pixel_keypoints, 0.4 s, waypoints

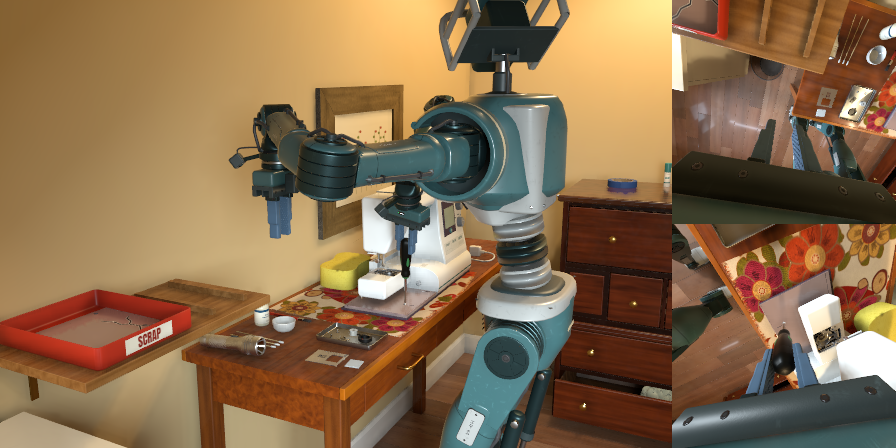R 180 59 1758, 3 89 46, -77 -28 58, 25. L -107 12 1318, 1 98 22, 48 -20 85, 24. Base. Camera 1382, -2 -98 -21

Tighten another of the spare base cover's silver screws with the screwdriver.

R569471501570537503567531498 L442414500451503502436511499 B499500500
